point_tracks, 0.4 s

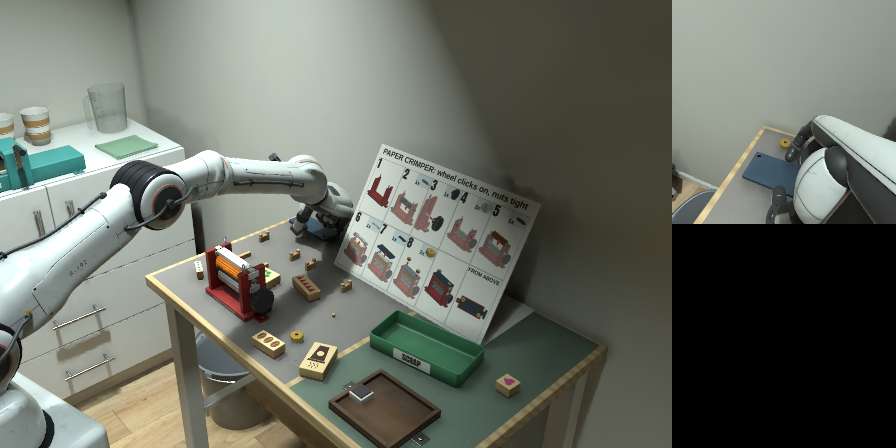R -58 6 1725, -30 62 72, 75 -32 59, 28, tips 23 32 157, 23 99 157, 9 63 90, -14 59 80, -31 59 73. Base. Camera 831, 0 -88 -47
0: (326.0, 194.5, 1.639)
1: (305.0, 228.3, 1.711)
2: (319.4, 222.3, 1.739)
3: (0.023, 0.032, 0.157)
4: (0.023, 0.099, 0.157)
5: (0.009, 0.063, 0.090)
6: (-0.014, 0.059, 0.080)
7: (-0.031, 0.059, 0.073)
base: (0.000, 0.000, 0.000)

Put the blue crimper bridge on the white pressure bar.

0: (325.7, 187.1, 1.629)
1: (306.9, 220.5, 1.706)
2: (317.0, 216.4, 1.726)
3: (0.024, 0.043, 0.153)
4: (0.025, 0.089, 0.154)
5: (0.009, 0.064, 0.089)
6: (-0.015, 0.062, 0.079)
7: (-0.030, 0.059, 0.073)
